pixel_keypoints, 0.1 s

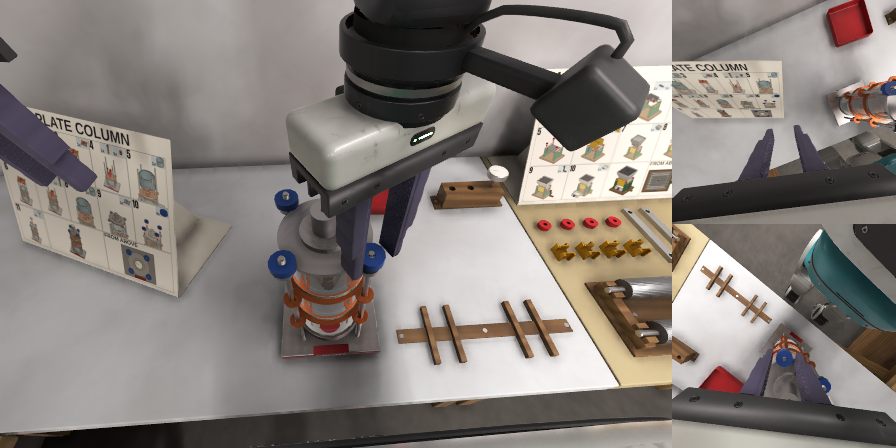R 37 30 292, 0 63 77, -83 43 -35, 40. L -301 -55 308, 3 52 86, 98 14 -12, 37. Base. Head -4 51. Camera 523, 0 -63 -78

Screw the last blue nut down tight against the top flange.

R550402500547530485521553515 L112260499 B500500500
